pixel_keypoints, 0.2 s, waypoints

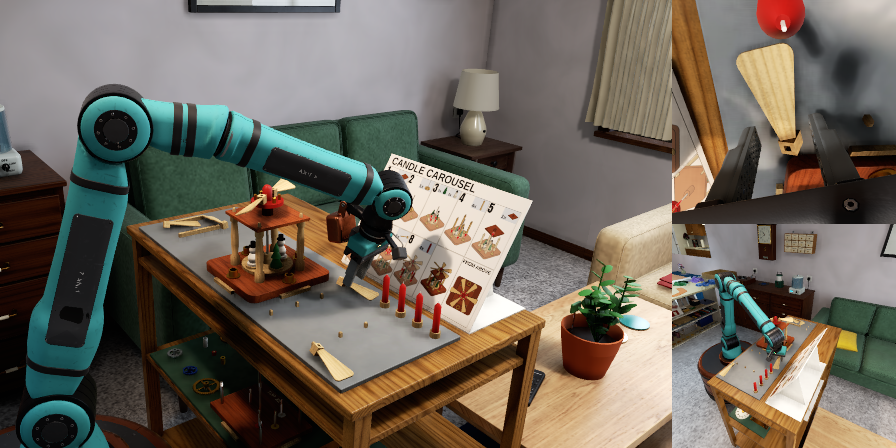R 43 119 1427, -30 80 52, -59 27 -76, 41. Base. Camera 675, 4 -93 -36

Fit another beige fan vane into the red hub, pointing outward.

R533523506523578505508592506 B500500500
